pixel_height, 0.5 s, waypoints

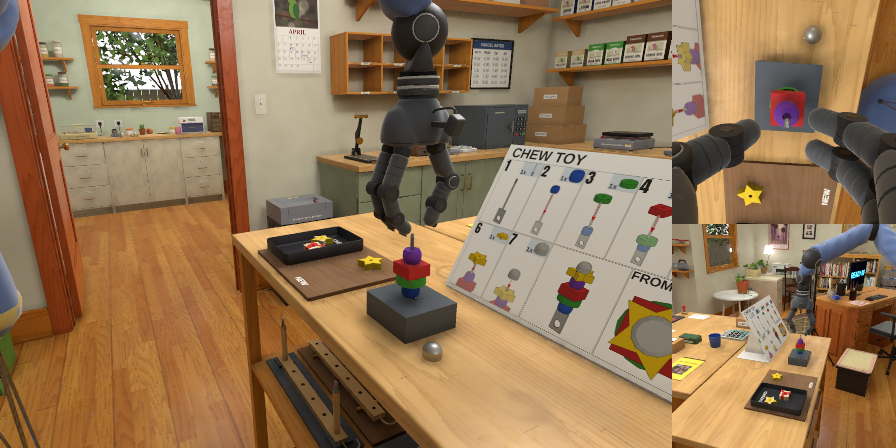R 118 175 634, 1 100 0, -88 1 -47, 40, tips 0 -32 177, 15 30 178, -15 30 178. Base. Camera 354, -1 28 96, 100 2 0

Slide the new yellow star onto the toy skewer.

R397197191500486500504t500498500i500502500m500502500
